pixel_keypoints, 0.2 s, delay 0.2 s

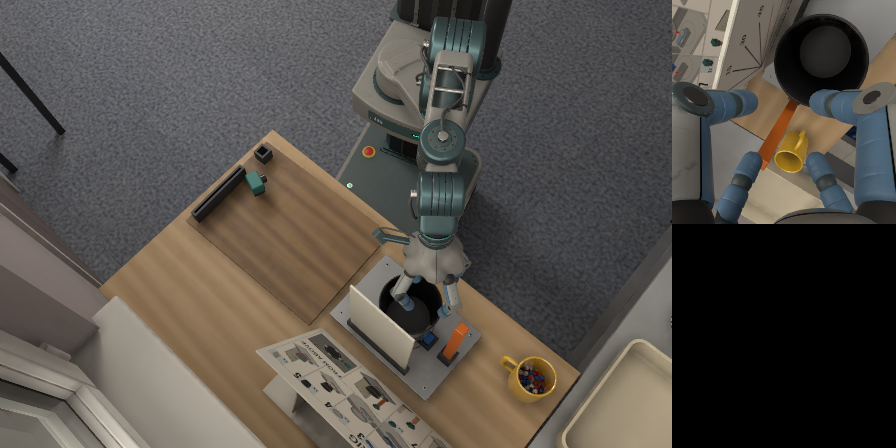R 174 128 1150, 5 67 74, 88 -38 29, 70, tips 0 -45 157, 44 0 158, 0 45 157, -44 0 158. Base. Camera 1405, -5 -41 -91

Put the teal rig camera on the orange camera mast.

R575514529548587528594565523t500500500i501500500m500500500r500500500 B500500500
